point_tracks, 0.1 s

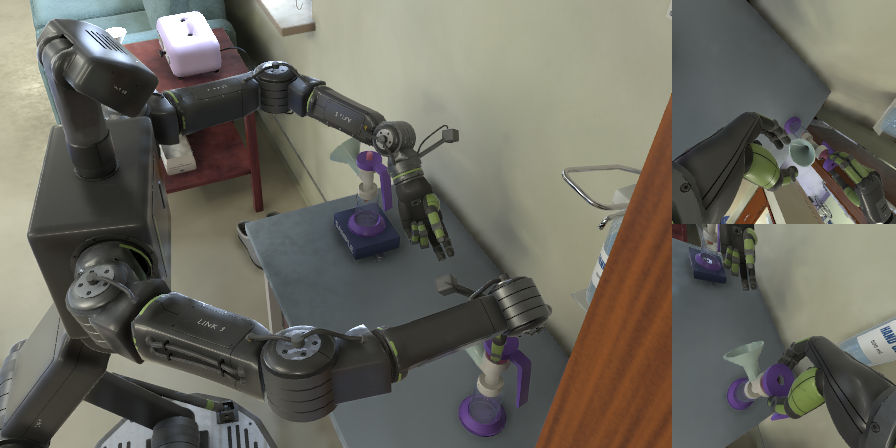R 266 185 1089, -1 74 67, 45 -59 67, 47, tips 15 14 125, 24 76 125, 6 75 125, -10 43 56, -22 42 51. L 194 37 1232, 21 72 -66, -28 -61 -74, 34, tips 15 -22 125, 23 -71 125, 6 -71 125, -10 -40 66, -21 -39 60. Base. Camera 1095, 0 -74 -68
0: (515.9, 287.8, 1.009)
1: (495.5, 354.0, 1.067)
2: (507.3, 324.5, 1.111)
3: (0.015, 0.014, 0.125)
4: (0.024, 0.076, 0.125)
5: (0.006, 0.075, 0.125)
6: (-0.010, 0.043, 0.056)
7: (-0.022, 0.042, 0.051)
10: (422.9, 197.5, 1.311)
11: (439.8, 234.6, 1.211)
12: (444.8, 252.1, 1.252)
13: (0.015, -0.022, 0.125)
14: (0.023, -0.071, 0.125)
15: (0.006, -0.071, 0.125)
16: (-0.010, -0.040, 0.066)
17: (-0.021, -0.039, 0.060)
base: (0.000, 0.000, 0.000)

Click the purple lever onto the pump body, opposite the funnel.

0: (515.2, 288.9, 1.012)
1: (496.4, 351.8, 1.074)
2: (505.3, 329.0, 1.109)
3: (0.017, 0.035, 0.121)
4: (0.023, 0.066, 0.123)
5: (0.007, 0.066, 0.123)
7: (-0.021, 0.041, 0.052)
10: (422.9, 197.4, 1.311)
11: (439.9, 234.6, 1.211)
12: (444.8, 252.0, 1.252)
16: (-0.010, -0.040, 0.065)
base: (0.000, 0.000, -0.001)
